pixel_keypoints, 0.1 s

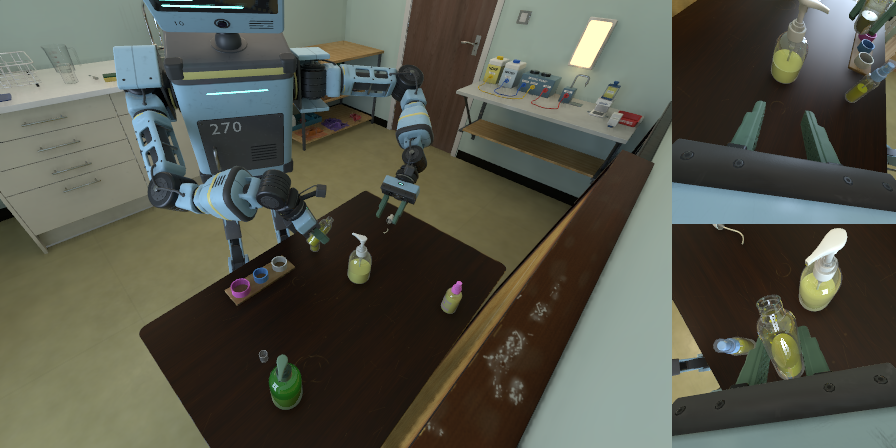R -41 29 866, 49 52 70, 42 57 -71, 33. L 159 -23 974, -45 88 -15, -85 -37 36, 44. Base. Camera 1545, 4 -76 -65

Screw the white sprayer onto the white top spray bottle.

R463476495484509489493519494 L568436552545479554562489557 B500500500
